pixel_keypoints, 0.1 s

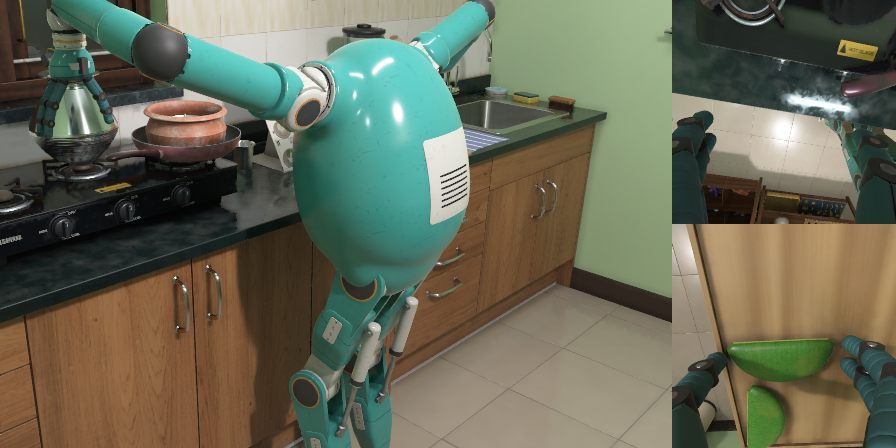R 287 -234 2390, -3 93 35, -73 -26 63, 109, tips 0 -64 146, 12 62 146, -12 63 147. L -511 -199 1491, -3 93 36, 59 -28 76, 126, tips 0 75 145, 12 -74 147, -12 -74 147. Base. Camera 661, 3 -93 -36

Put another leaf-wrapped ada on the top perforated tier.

R590333503604396501570382504t500500500i500500500m500500500 L237257500 B500500500
